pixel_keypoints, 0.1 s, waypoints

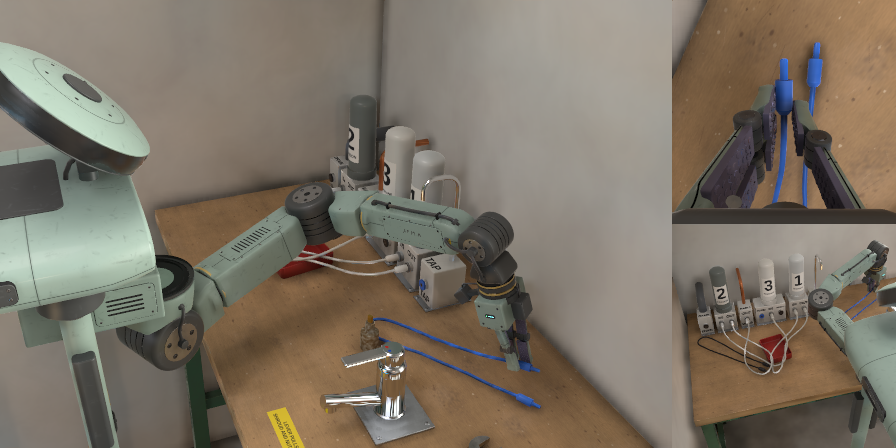R 314 233 1337, 30 85 43, -58 52 -63, 13. Base. Camera 949, 1 -86 -51

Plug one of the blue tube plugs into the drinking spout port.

R598594515631655515628669521 B500500500
